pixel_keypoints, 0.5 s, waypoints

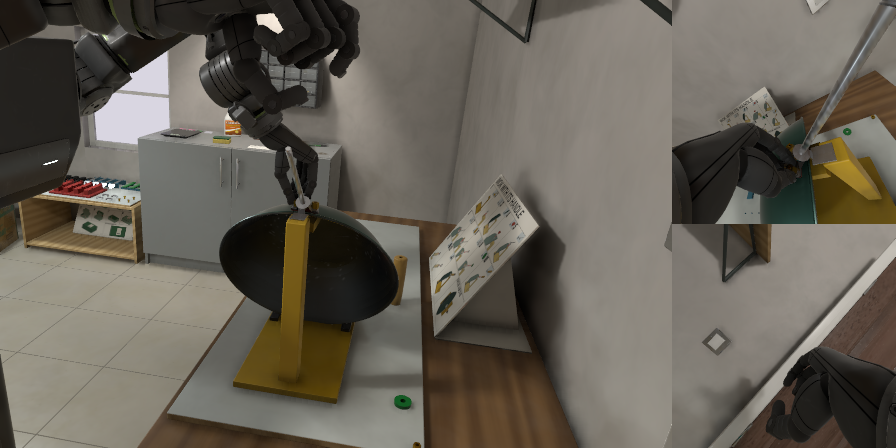R -8 -91 345, 57 80 18, 81 -51 -30, 11, tips 14 23 91, 14 56 92, 5 36 62, -8 34 55, -17 33 50. L -64 -40 777, -8 94 33, -95 3 -31, 0, tips 13 -35 103, 21 -50 106, 4 -39 102, -11 -41 102, -23 -43 92. Base. Camera 538, 8 -94 -33

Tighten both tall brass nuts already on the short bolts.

R383104497468324502508280498t500500500i501499500m500500500r500500500l500500499 L464345500453460502465461498t505469482i496521491m500503498r500501500l500502500 B500500499
